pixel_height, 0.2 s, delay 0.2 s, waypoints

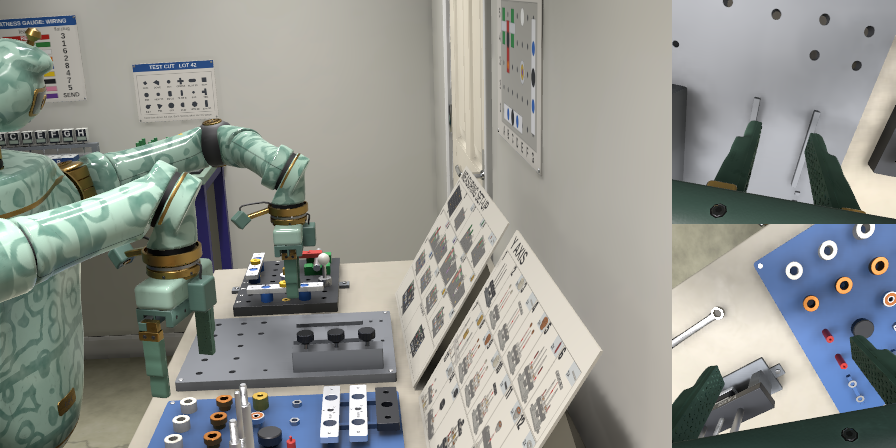R -211 432 946, 0 100 0, 30 0 95, 110. L -105 504 1409, -1 100 0, 2 0 100, 39. Base. Camera 599, -2 27 96, 100 6 0

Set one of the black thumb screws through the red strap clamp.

R183364167500500500500 L297294099500501500500 B500500500
